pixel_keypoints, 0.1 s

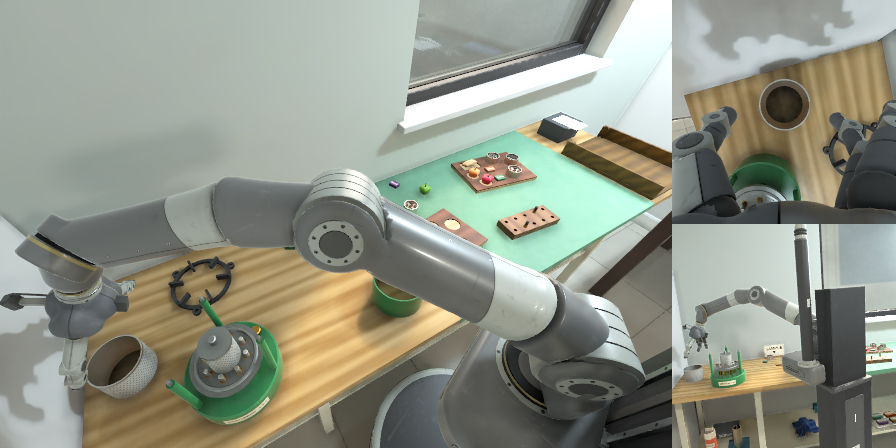R -482 229 606, -36 70 62, -17 -70 69, 130, tips 0 -78 176, 30 125 157, 0 75 178, -30 125 157. Camera 767, -4 -69 -72

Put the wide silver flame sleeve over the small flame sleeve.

R260641562252738563278636547t500500500i500500500m500499500r500500500
